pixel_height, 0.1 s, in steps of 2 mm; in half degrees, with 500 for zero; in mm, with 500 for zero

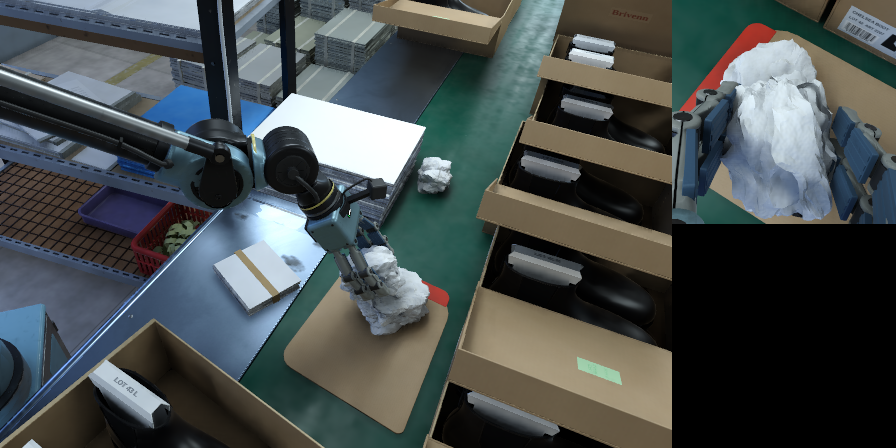R 86 646 569, 55 83 -7, -15 2 -99, 73. Camera 1512, 2 69 72, 100 -3 0

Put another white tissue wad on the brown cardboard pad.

R360291432498497493498
